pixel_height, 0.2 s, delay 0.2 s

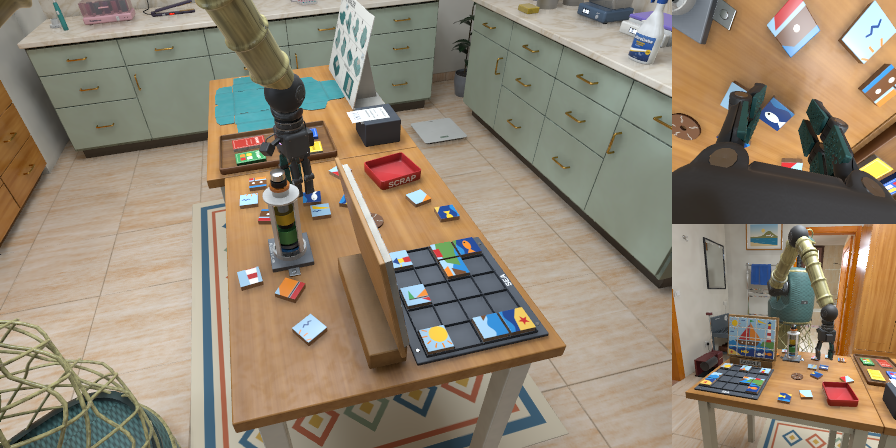R -127 590 887, 1 100 0, -48 1 87, 55. Base. Camera 653, -4 63 77, 100 6 0

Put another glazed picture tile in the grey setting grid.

R263171058500533500500 B500500500
